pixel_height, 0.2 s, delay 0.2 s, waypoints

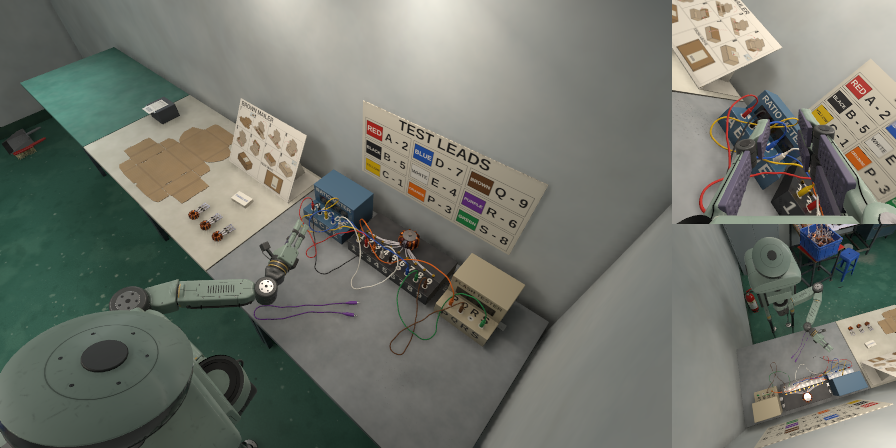R -172 952 773, 33 -2 94, 62 -75 -23, 33. Base. Camera 1122, -3 77 64, 100 4 0

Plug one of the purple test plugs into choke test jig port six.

R313237210463488459504 B500500500
